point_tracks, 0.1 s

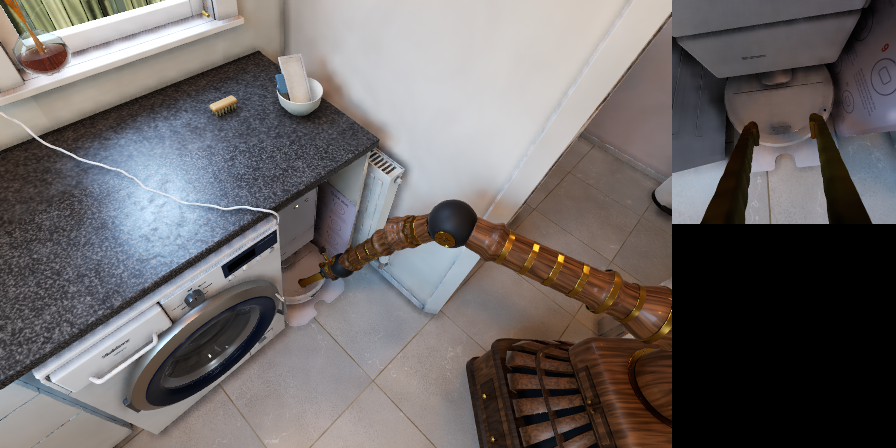R -105 232 1719, -41 23 88, 71 -53 46, 104. Camera 1712, 9 -58 -81
0: (321.8, 270.7, 1.613)
1: (301.7, 282.1, 1.690)
2: (321.8, 266.0, 1.747)

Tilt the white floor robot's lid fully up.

0: (321.7, 270.6, 1.613)
1: (301.6, 281.9, 1.690)
2: (321.6, 265.8, 1.748)
